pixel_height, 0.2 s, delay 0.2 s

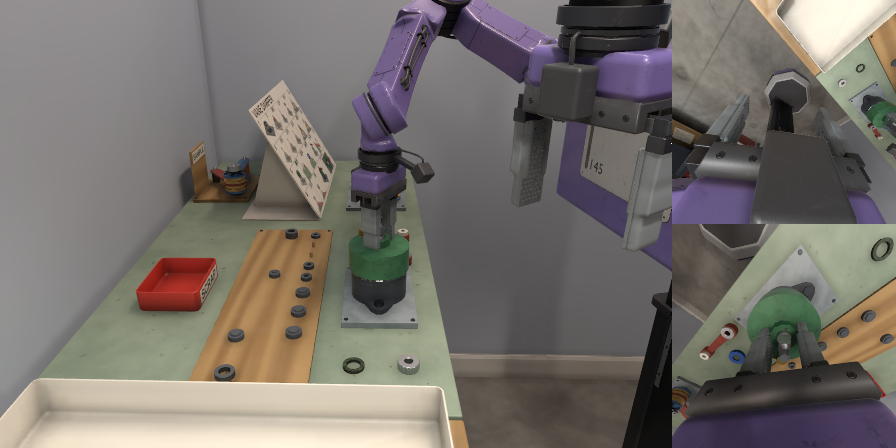R 62 386 817, 0 100 0, -59 0 -81, 37. L 190 167 396, 0 100 0, -51 0 86, 94. Base. Camera 500, -1 41 91, 100 3 0

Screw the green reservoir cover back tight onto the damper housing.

R379235114500542500491 L578208333 B500500500
